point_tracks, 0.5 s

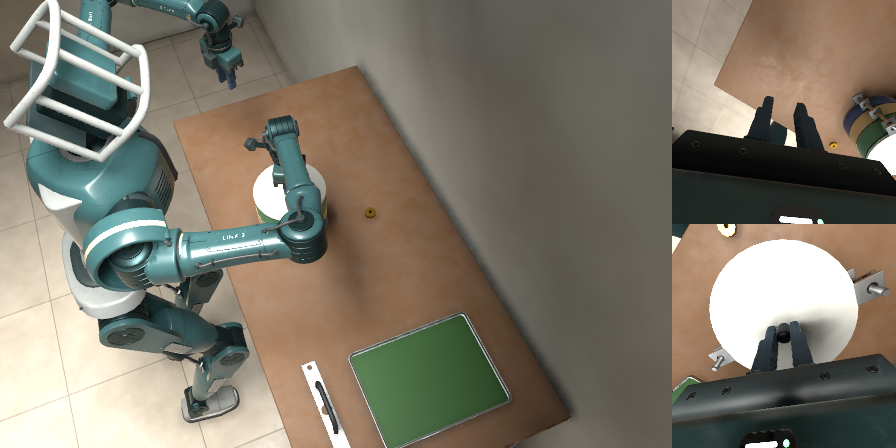R -115 -92 1561, 1 53 85, 9 -85 52, 17. L -285 -376 1670, 1 54 84, 72 58 -38, 28. Base. Camera 1435, -1 -53 -85
0: (284.4, 155.3, 1.459)
1: (287.2, 191.6, 1.552)
2: (289.2, 179.4, 1.571)
10: (218.6, 44.4, 1.569)
11: (232.3, 84.3, 1.661)
12: (220.3, 75.3, 1.679)
base: (0.000, 0.000, 0.000)

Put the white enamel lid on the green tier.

0: (284.6, 155.1, 1.460)
1: (287.0, 194.4, 1.548)
2: (289.9, 176.8, 1.576)
10: (218.6, 44.4, 1.569)
11: (232.2, 84.3, 1.661)
12: (220.3, 75.4, 1.679)
